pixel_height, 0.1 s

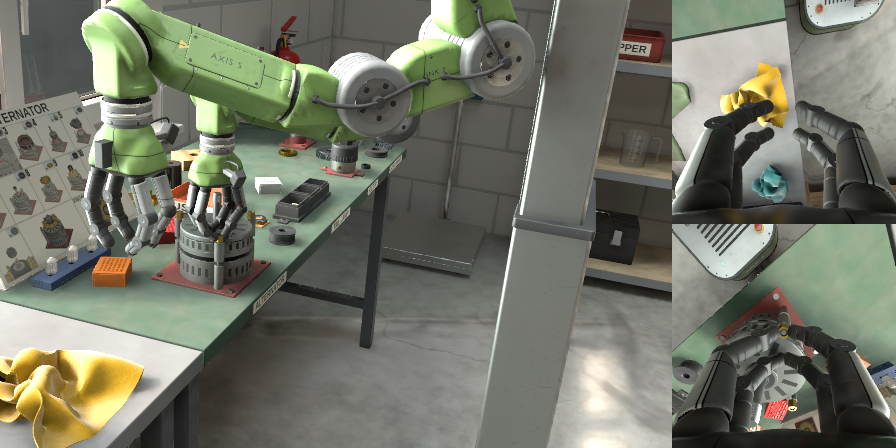R -180 501 1238, -1 100 0, -79 0 -61, 6, tips 18 -11 146, 18 11 145, -18 5 144, -18 -5 145. L -235 373 877, 0 100 0, 88 0 -47, 23, tips 18 20 147, 18 -20 147, -18 -19 147, -18 19 147. Base. Camera 614, 3 36 93, 100 -8 0

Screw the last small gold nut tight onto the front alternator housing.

R214229113500501500505t500496500i500503501m500503501r500497501 L129236241500500500501t500500500i500500500m500500500r500500500 B500500500
